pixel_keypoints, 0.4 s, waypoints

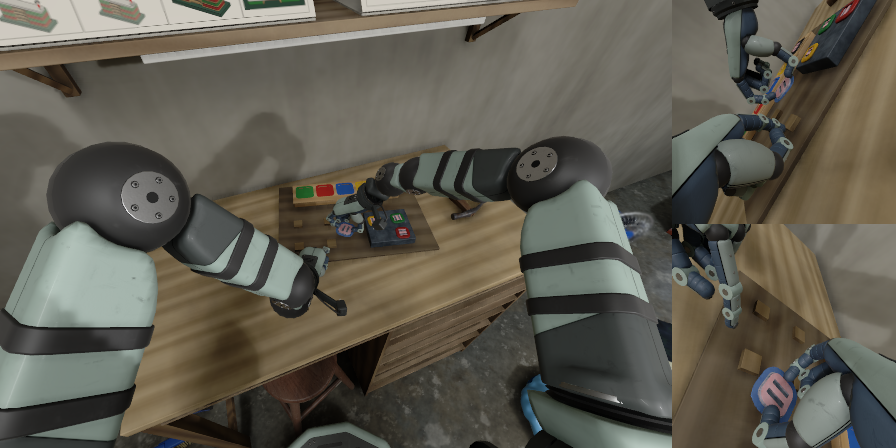R 25 14 717, 3 68 73, -94 -23 24, 18, tips 14 18 91, 14 60 91, 5 38 53, -8 36 47. L -42 111 655, 2 44 90, -17 89 -43, 0, tips 27 -65 79, 24 -93 102, 5 -34 54, -8 -32 49. Base. Head -8 48. Camera 591, 0 -67 -74

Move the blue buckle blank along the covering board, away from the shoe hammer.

R493466484499517493490516481t500507498i501493498m500500500r500500500 L477543502t500500500m500500501r500500500 B500500500
